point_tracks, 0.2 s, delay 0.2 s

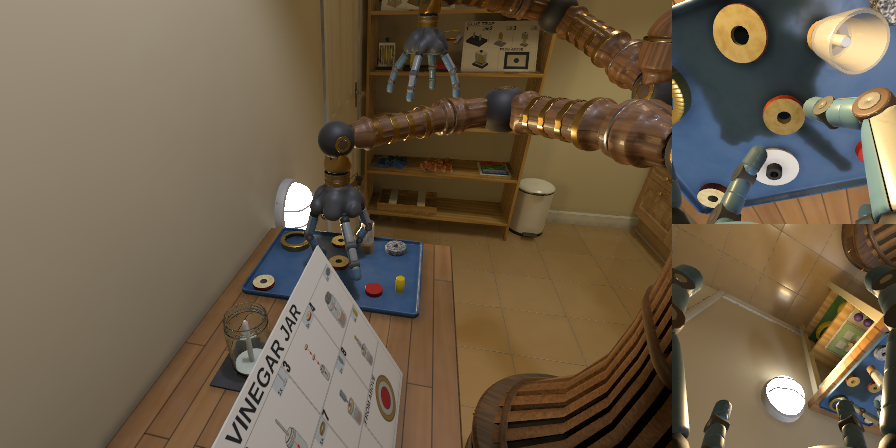R 278 -434 1207, 2 87 49, -50 44 -75, 195, tips 0 -110 179, 109 0 179, 0 109 179, -109 0 179. L 7 60 959, 2 87 49, 96 -15 23, 62, tips 0 40 179, 146 0 157, 0 -41 179, -146 0 157. Base. Camera 586, -2 -87 -50
0: (424.7, 47.9, 1.148)
1: (431.1, 83.6, 1.288)
2: (409.4, 94.7, 1.126)
3: (0.000, -0.110, 0.179)
4: (0.109, 0.000, 0.179)
5: (0.000, 0.109, 0.179)
6: (-0.109, 0.000, 0.179)
10: (336.8, 204.7, 0.899)
11: (352.7, 243.8, 0.968)
12: (322.2, 249.1, 0.950)
13: (0.000, 0.040, 0.179)
14: (0.146, 0.000, 0.157)
15: (0.000, -0.041, 0.179)
16: (-0.146, 0.000, 0.157)
base: (0.000, 0.000, 0.000)

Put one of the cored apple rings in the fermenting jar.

0: (424.5, 47.9, 1.148)
1: (431.0, 83.6, 1.288)
2: (409.3, 94.7, 1.126)
10: (337.0, 217.7, 0.916)
11: (352.6, 255.3, 0.985)
12: (322.6, 260.7, 0.966)
14: (0.145, 0.000, 0.158)
16: (-0.145, 0.000, 0.158)
